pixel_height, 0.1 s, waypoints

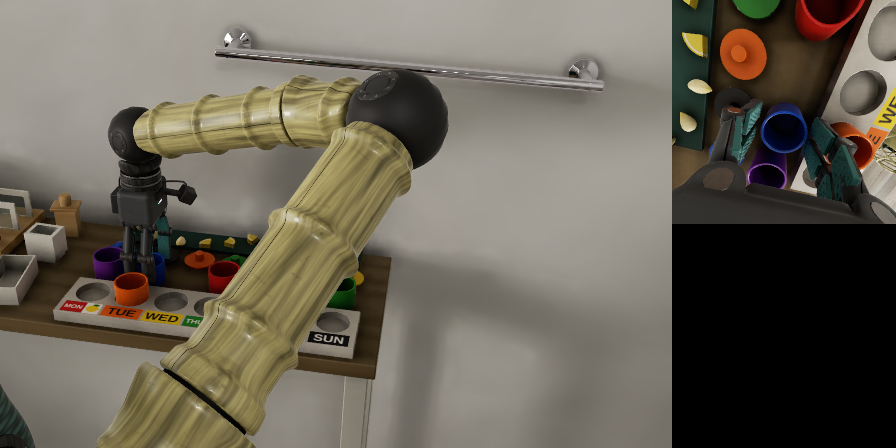R -288 673 1046, 0 100 0, -14 0 -99, 65. Camera 714, 2 49 87, 100 -5 0

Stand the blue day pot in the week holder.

R148259041500500500482
